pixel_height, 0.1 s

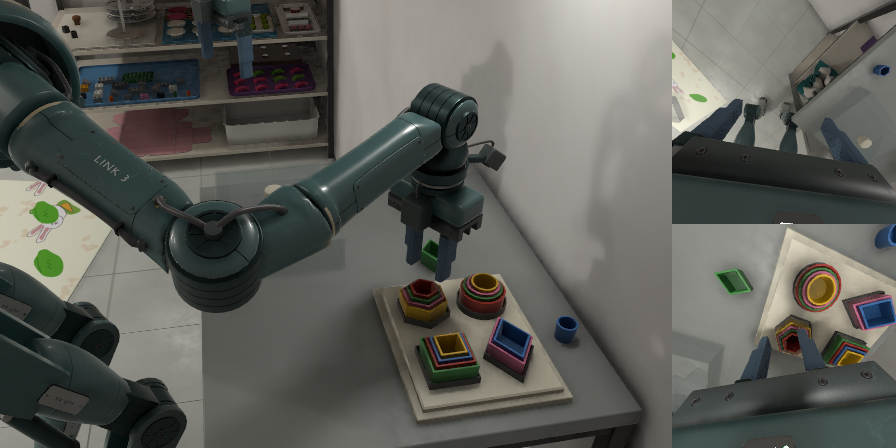R 119 533 662, 0 100 0, 69 0 -73, 38. L -190 424 1082, 0 100 0, 65 0 -76, 110. Base. Camera 612, 0 58 81, 100 0 0

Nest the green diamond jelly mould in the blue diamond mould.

R432241077499485500500 L225059187 B500500500
